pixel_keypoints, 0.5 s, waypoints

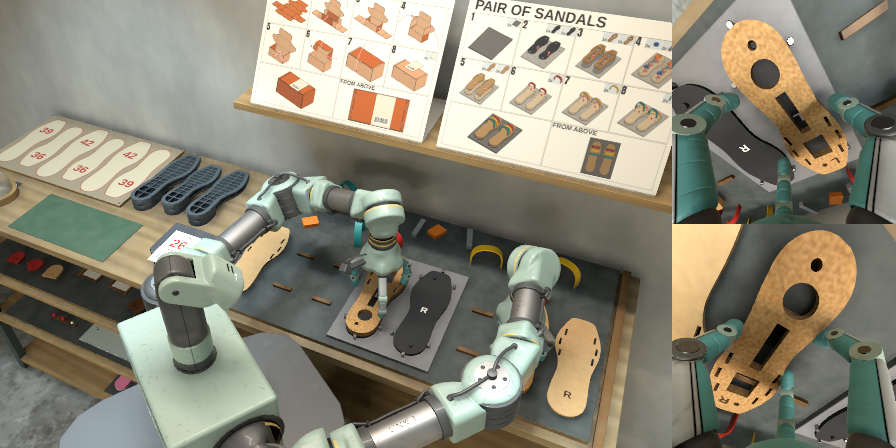R 373 260 1283, 2 76 65, -93 -22 29, 77, tips 0 -58 147, 34 25 146, -32 24 146. L 100 150 1367, 3 76 65, -87 -31 39, 110, tips 0 63 147, 55 -31 146, -55 -32 146. Base. Camera 1076, -2 -76 -65

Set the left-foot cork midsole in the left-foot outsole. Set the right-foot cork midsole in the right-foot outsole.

R626584521638648521601633518t500512500i497493499m502494499 L515508522494550524539585517t500500500i500500500m500500500 B500500500
